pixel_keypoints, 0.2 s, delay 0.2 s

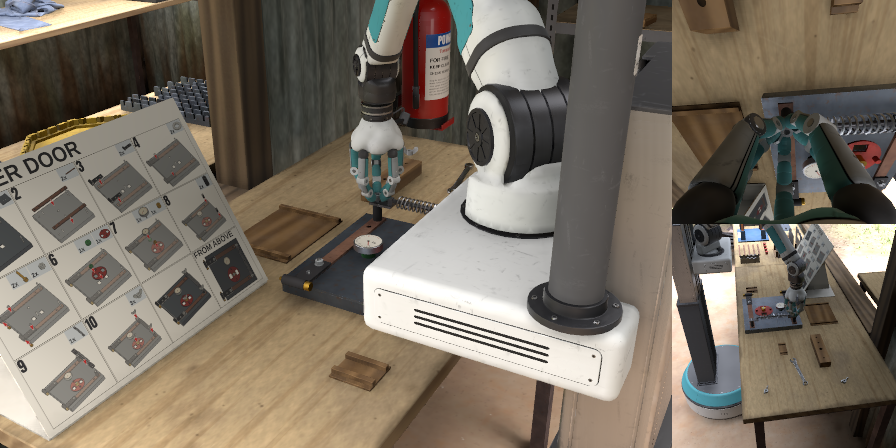R 81 -66 1514, 3 90 44, 0 44 -90, 17, tips 0 -10 147, 13 -3 148, 12 16 148, -11 17 148, -13 -3 148. Base. Camera 704, -3 -90 -44

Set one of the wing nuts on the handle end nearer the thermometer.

R539344493542425496536440490t500492500i507498499m503505499r496504499l494498499
